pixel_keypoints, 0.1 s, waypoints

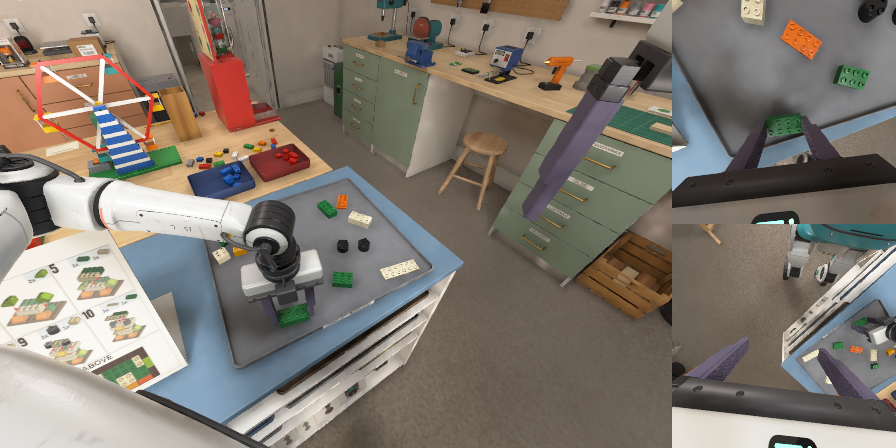R 268 -3 257, 0 71 71, -94 -24 24, 128. L -89 187 558, 0 70 71, 96 -21 20, 62. Base. Head 20 45. Camera 1368, 0 -71 -71

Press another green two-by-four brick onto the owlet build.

R887297501 L418536523449583516414596521 B500500500 E499500
